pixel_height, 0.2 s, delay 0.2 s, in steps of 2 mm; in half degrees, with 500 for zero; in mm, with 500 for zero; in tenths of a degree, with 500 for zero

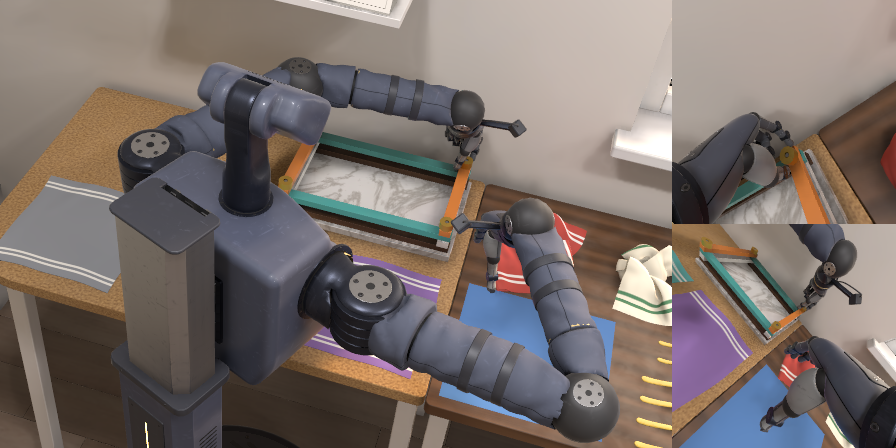R 360 1213 1206, 0 100 0, -4 0 100, 96, tips 15 -12 123, 21 106 124, 4 106 125, -13 107 122, -28 104 102. L 368 1277 1558, 0 100 0, -28 0 -96, 11, tips 3 -29 124, 27 -65 125, 7 -45 70, -10 -41 62, -22 -41 56. Base. Camera 2144, 5 69 72, 100 -8 0

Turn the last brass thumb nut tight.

R485260466 L465159434500500500489t512489497i490511497m500500500r500500499l500500500 B500500500
